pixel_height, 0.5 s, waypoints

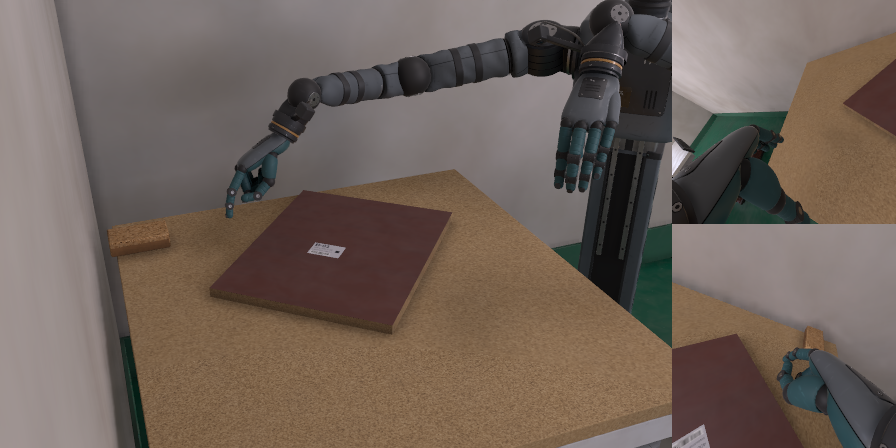R -148 621 1231, 9 95 -29, -97 2 -23, 0, tips 33 78 95, 29 110 121, 6 41 64, -10 38 59, -22 37 55. L 343 458 1027, 0 100 0, 44 0 90, 96, tips 15 12 123, 21 -106 124, 4 -106 125, -13 -107 122, -28 -104 102. Camera 696, -1 47 88, 100 2 0

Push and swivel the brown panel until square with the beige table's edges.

R260213068505502503500t500501500m500500500r500500500l500500500 L570165238500500500500
